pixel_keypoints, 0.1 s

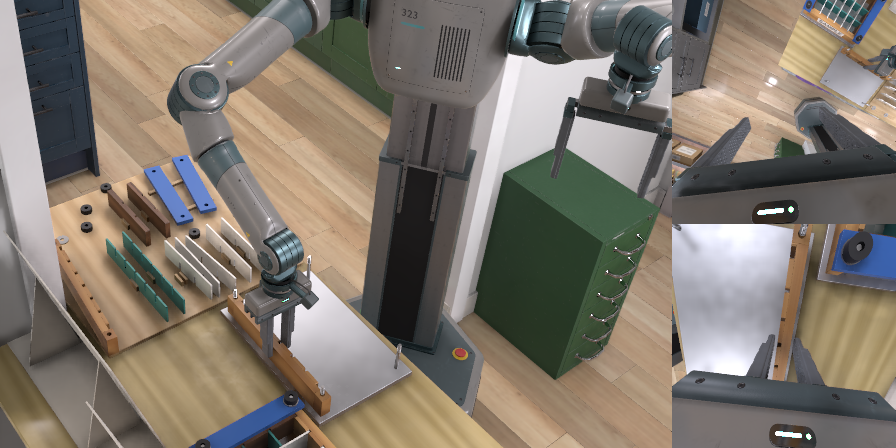R -121 248 1864, -7 76 65, -80 35 -49, 34. L 425 -74 1474, -7 76 65, -96 -24 17, 128. Base. Camera 2320, 7 -76 -65

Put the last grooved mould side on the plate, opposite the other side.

R432589484443643486418661484 L780339500 B500500500
